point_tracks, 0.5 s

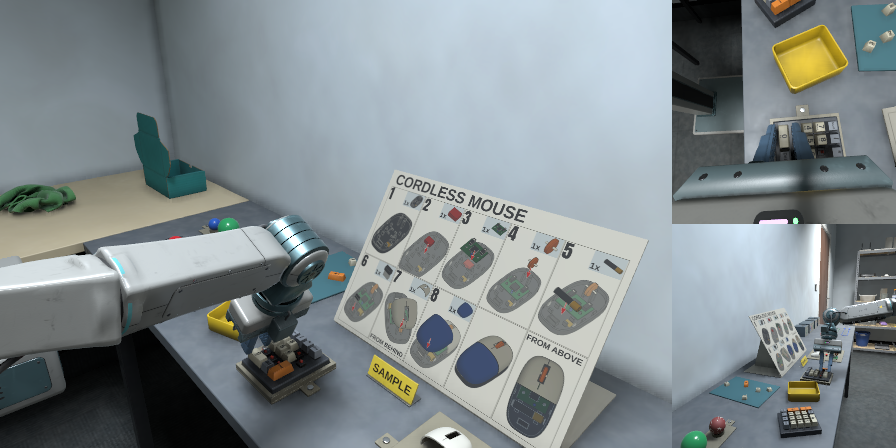R -123 181 741, -31 67 68, 77 -24 59, 22. Camera 505, -1 -93 -38
0: (273.2, 296.7, 0.659)
1: (244.0, 345.4, 0.728)
2: (267.3, 334.9, 0.753)

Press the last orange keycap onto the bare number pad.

0: (277.6, 246.1, 0.728)
1: (252.4, 291.8, 0.807)
2: (290.1, 284.6, 0.830)
